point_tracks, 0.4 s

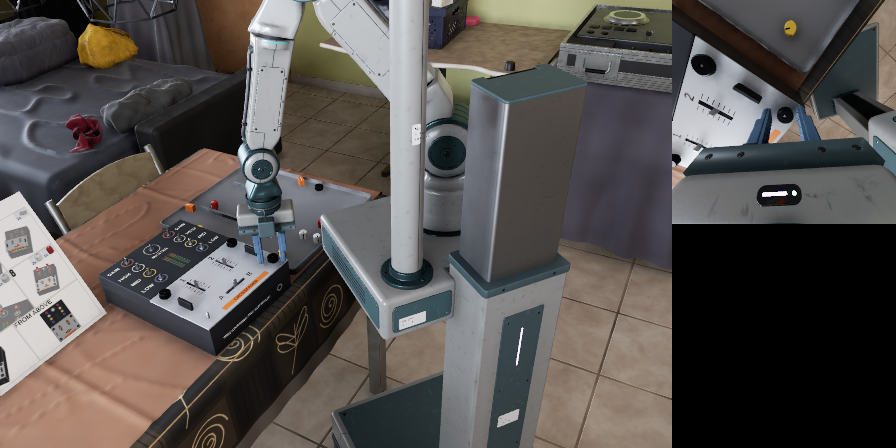R -134 66 1258, 5 83 56, 99 -10 6, 35. Base. Camera 842, -6 -83 -56
0: (264.0, 206.0, 1.191)
1: (257.4, 256.0, 1.256)
2: (284.0, 253.2, 1.260)
base: (0.000, 0.000, 0.000)

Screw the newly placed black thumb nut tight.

0: (264.2, 205.8, 1.192)
1: (262.7, 261.7, 1.240)
2: (279.0, 247.6, 1.277)
